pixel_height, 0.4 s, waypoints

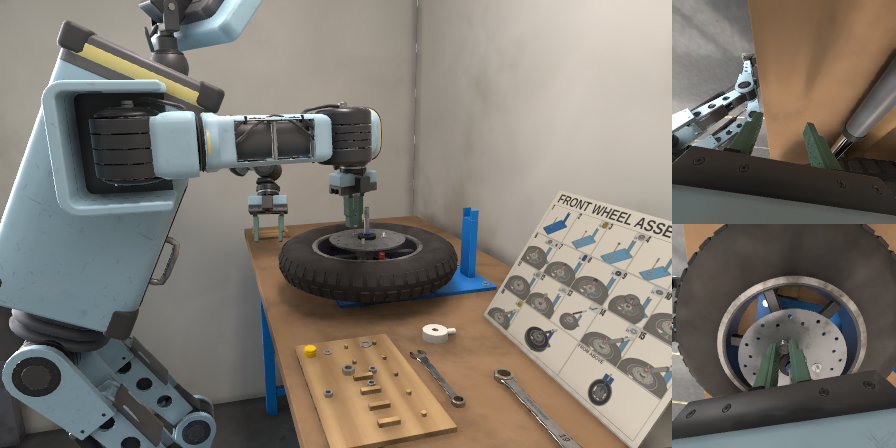R 38 284 1143, 1 100 0, 79 0 62, 15. L -200 379 1348, 2 91 -40, 100 1 7, 57. Base. Camera 449, 0 25 97, 100 2 0

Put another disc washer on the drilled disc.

R353226152500500499497 L268237070 B500500500
